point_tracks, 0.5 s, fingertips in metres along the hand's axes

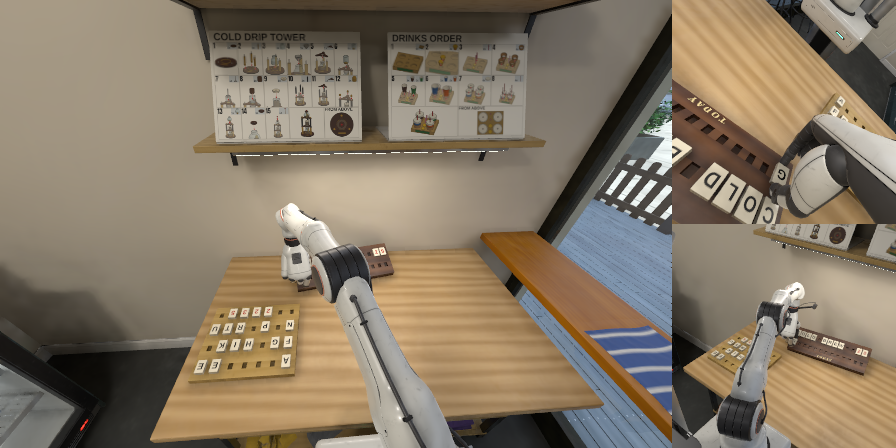R -138 223 978, -9 53 84, 21 84 -50, 18, tips 20 39 176, 21 94 178, 10 64 90, -14 61 79, -31 59 72. Base. Camera 805, 0 -82 -57
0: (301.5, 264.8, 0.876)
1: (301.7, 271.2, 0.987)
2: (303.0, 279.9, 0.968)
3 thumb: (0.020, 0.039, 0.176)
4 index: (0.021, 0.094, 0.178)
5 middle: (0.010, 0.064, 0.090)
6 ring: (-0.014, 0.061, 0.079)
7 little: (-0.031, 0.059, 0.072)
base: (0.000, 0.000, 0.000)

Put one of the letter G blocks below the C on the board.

0: (301.5, 264.8, 0.876)
1: (301.6, 270.4, 0.989)
2: (303.1, 280.7, 0.966)
3 thumb: (0.020, 0.034, 0.176)
4 index: (0.021, 0.100, 0.178)
5 middle: (0.010, 0.063, 0.090)
7 little: (-0.030, 0.059, 0.073)
